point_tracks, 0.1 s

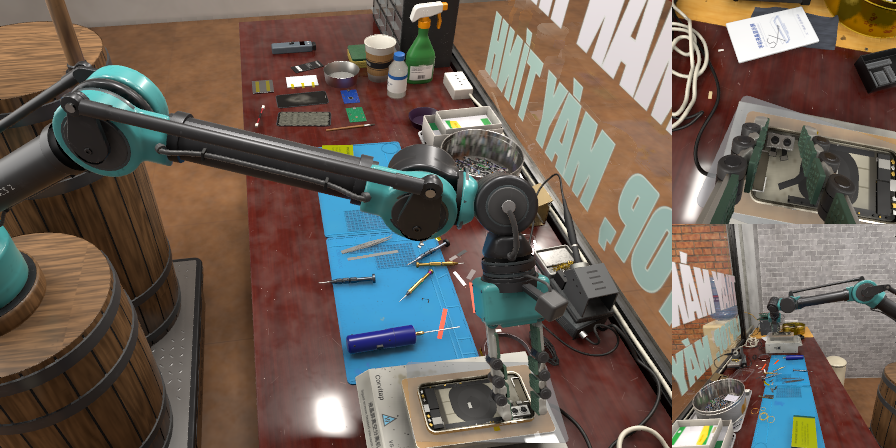R 237 225 705, 13 98 12, -99 14 -5, 32. Camera 802, 0 -73 -69
0: (511.3, 308.3, 0.690)
1: (539.5, 395.5, 0.706)
2: (500.2, 401.8, 0.704)

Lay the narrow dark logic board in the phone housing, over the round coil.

0: (506.8, 294.4, 0.695)
1: (535.1, 381.3, 0.711)
2: (496.0, 387.7, 0.708)
